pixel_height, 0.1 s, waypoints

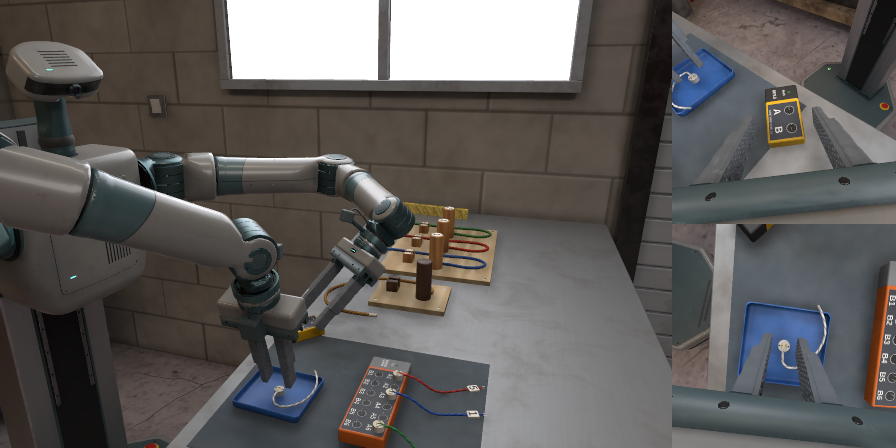R -104 512 731, 9 97 24, 93 0 -38, 32. L -57 508 933, -66 67 -33, -45 0 89, 74. Camera 550, 0 32 95, 100 2 0

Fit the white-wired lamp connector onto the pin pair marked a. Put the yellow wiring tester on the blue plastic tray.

R278383021500500499500 L305323021499500500500
